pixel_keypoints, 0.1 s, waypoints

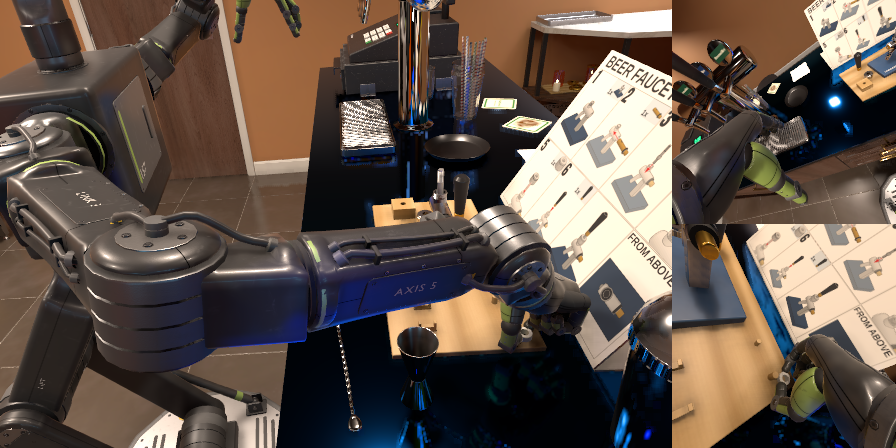R 242 145 590, 8 85 52, 79 -37 49, 8, tips 18 28 107, 19 57 108, 6 44 70, -10 40 62, -21 39 57. L -140 -384 937, 8 85 52, -99 14 -8, 96, tips 15 12 123, 21 -106 124, 4 -106 125, -13 -107 122, -28 -104 102. Base. Camera 1406, -8 -85 -53

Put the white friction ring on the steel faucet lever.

R703546493684667497693656491t500502499i501495498m500500496r500500497l500500498 L421127500402220500459211500 B500500500
